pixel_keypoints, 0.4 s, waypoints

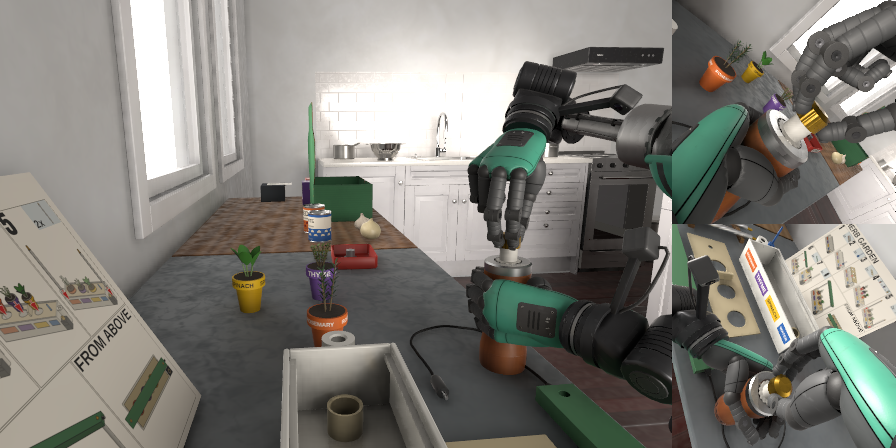R 218 15 543, -3 98 17, -67 11 -74, 20, tips 15 30 124, 23 64 125, 6 66 125, -10 41 57, -22 41 52. L 222 73 599, 12 -17 98, 99 2 -12, 9, tips 17 -33 122, 21 -62 124, 4 -53 123, -12 -59 122, -26 -63 108. Base. Camera 299, -1 -98 -20

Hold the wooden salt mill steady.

R687370491683517470662515525t501512497i500496499m500494498r500501499l500500499 L684626501666580501651579500t500485496i500507499m500500500r500499500l500503500 B500500500
